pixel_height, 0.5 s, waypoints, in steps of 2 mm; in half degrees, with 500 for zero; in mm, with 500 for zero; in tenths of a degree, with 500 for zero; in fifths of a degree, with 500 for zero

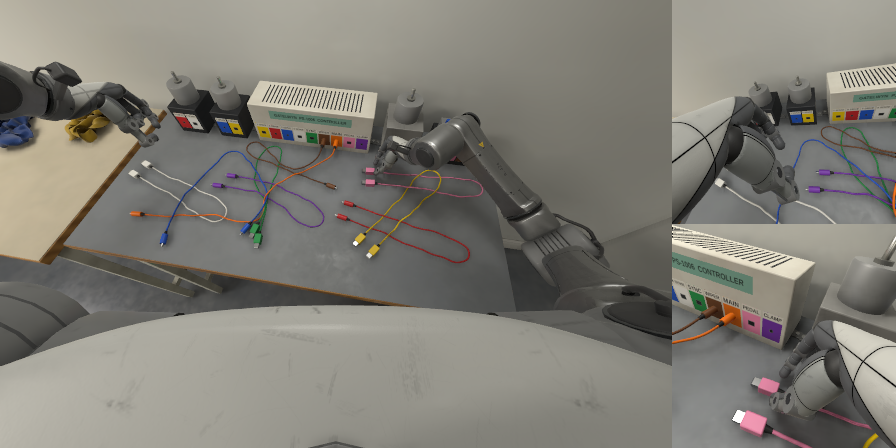R 129 538 491, -42 91 2, 7 1 100, 12, tips 15 30 134, 16 70 135, 7 47 81, -11 44 71. L -396 345 410, 33 94 9, 26 0 -96, 13, tips 16 -30 122, 18 -72 123, 7 -47 80, -11 -43 71. Base. Head 0 62. Camera 1391, 0 88 47, 100 0 0

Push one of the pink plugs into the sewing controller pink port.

R372171414500500500501t500500500i499501500m500500500r500500501 L156132524500500500501t500500499i500500500m500500500r500500500 B500500500
